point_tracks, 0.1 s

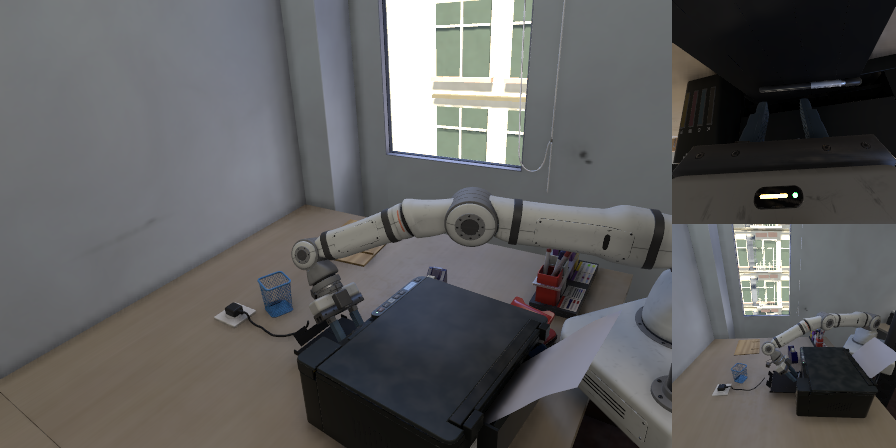R 45 260 1089, 46 86 -20, 81 -32 50, 40. Base. Camera 785, -9 -90 -43
0: (330.4, 292.5, 1.113)
1: (344.7, 347.0, 1.074)
2: (366.1, 335.2, 1.104)
base: (0.000, 0.000, 0.000)

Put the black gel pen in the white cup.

0: (333.7, 298.5, 1.110)
1: (348.2, 353.4, 1.071)
2: (369.4, 341.4, 1.101)
